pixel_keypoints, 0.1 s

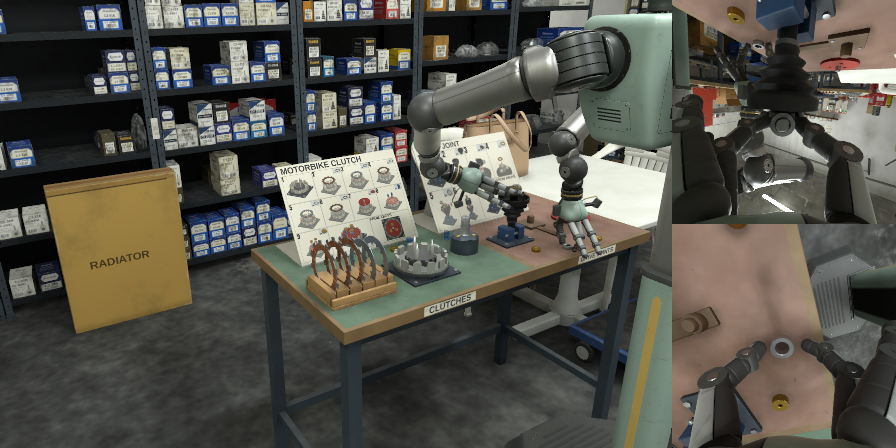R 702 58 1673, 10 92 38, 26 34 -90, 40, tips 0 -30 145, 23 102 129, 0 28 146, -23 102 129. L 513 -102 1697, 95 30 9, 2 -35 94, 26, tips 0 21 145, 23 -92 138, 0 -22 146, -23 -90 138. Base. Camera 678, -3 -94 -35

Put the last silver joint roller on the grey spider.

R732473500725523498735533503t500505500i500500500m500496500r500500500 L629431500664447496666451504t500499500i500500500m500502499r500500500 B500500500
